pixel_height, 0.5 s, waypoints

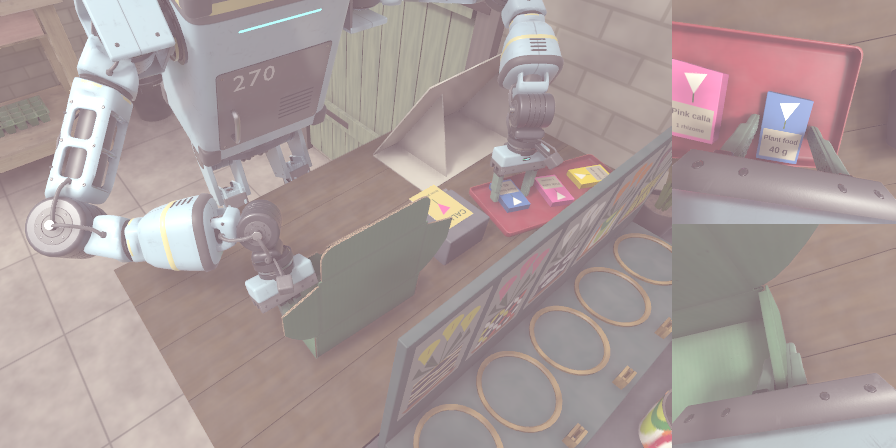R -70 715 419, 27 88 -39, -82 0 -58, 9. L 407 715 773, 3 99 -12, -97 0 -24, 68. Base. Camera 736, 0 73 69, 100 0 0

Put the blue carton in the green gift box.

R298326021500500500491 L509192020500500500485
